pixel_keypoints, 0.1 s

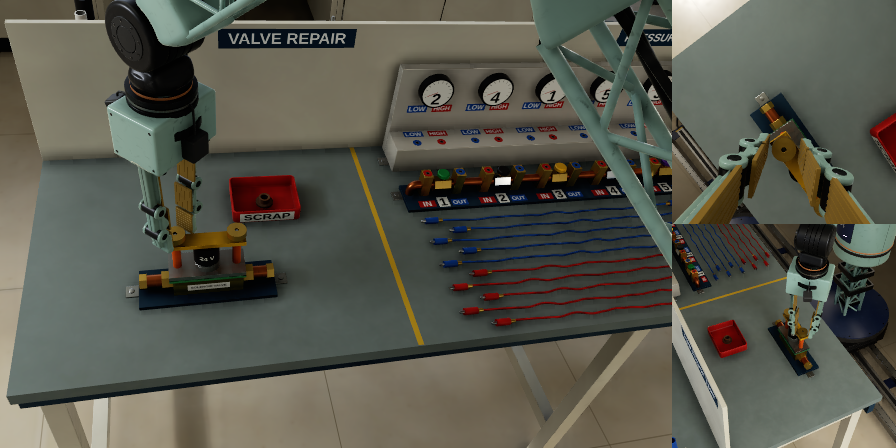R -250 5 973, -12 69 71, 51 -57 64, 41. Camera 876, 12 -69 -71

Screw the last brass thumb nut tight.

R333415500331523498346482502
